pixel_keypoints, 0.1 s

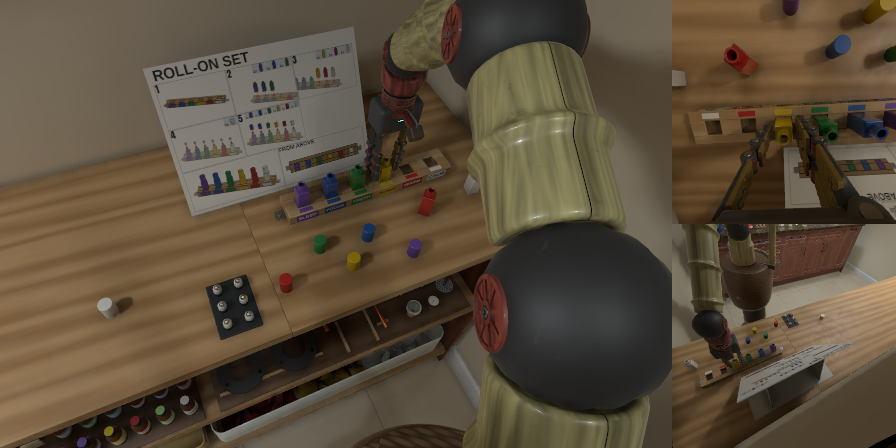R 105 -129 991, -6 57 82, -92 29 -27, 38. Base. Camera 796, 6 -57 -82

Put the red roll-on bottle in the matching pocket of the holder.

R557345494 B500500500
